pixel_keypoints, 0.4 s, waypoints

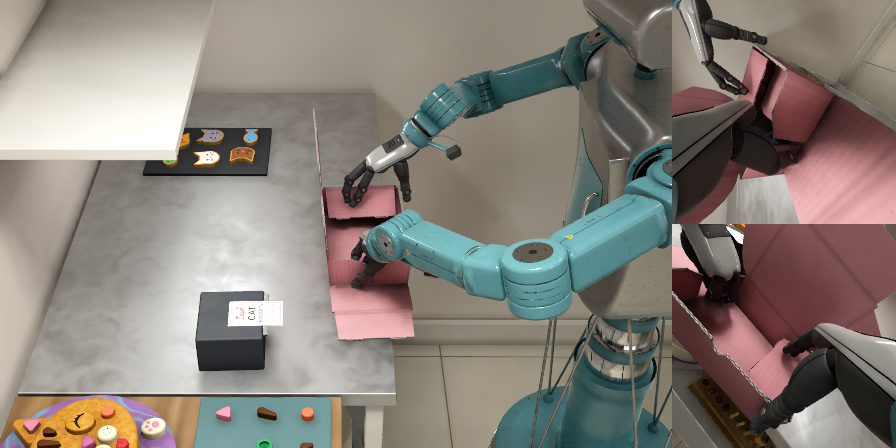R 85 -51 1837, -11 81 58, -96 6 -27, 96, tips 15 -12 123, 21 101 126, 5 108 125. L 38 100 1714, -41 73 55, 4 62 -79, 0, tips 14 -38 124, 20 -49 125, 5 -51 124. Base. Camera 2015, 0 -80 -60

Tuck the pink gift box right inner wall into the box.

R549383504564456504520464504t500517502i500491499m500485500 L547520505520597504519586504t505470486i499521489m500506497 B500500500
